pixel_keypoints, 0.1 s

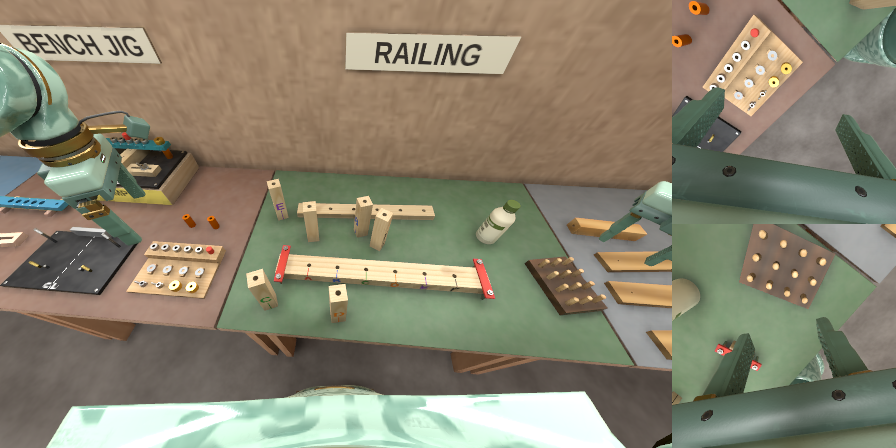R 571 44 451, 1 62 78, 65 59 -48, 62. L -360 -20 413, 0 63 77, 42 70 -57, 110. Base. Head -1 52. Camera 1417, 0 -62 -78

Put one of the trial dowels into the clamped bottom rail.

R829487609753532567779553609 L240395501
